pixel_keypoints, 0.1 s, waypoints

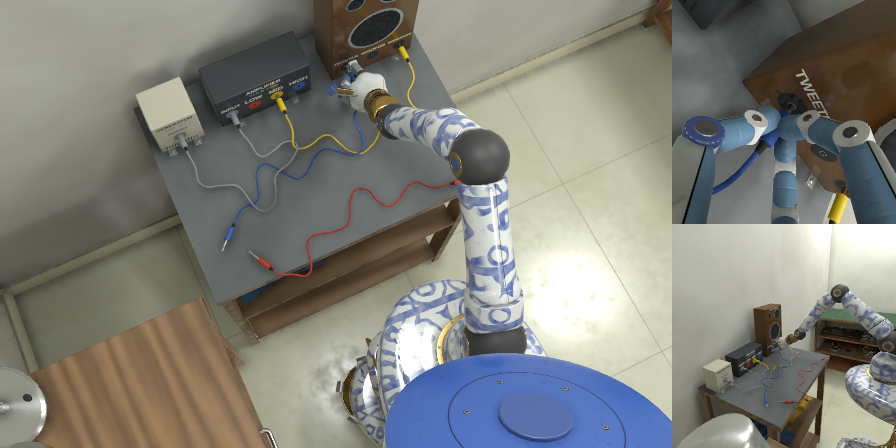R 34 -342 1680, -34 -54 77, 67 -71 -20, 3, tips 0 -12 146, 2 2 141, -12 8 146. Base. Camera 1570, 0 -29 -96

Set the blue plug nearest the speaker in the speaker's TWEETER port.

R532305501509280501517266500t500498500i502501500m499501500 B500500500
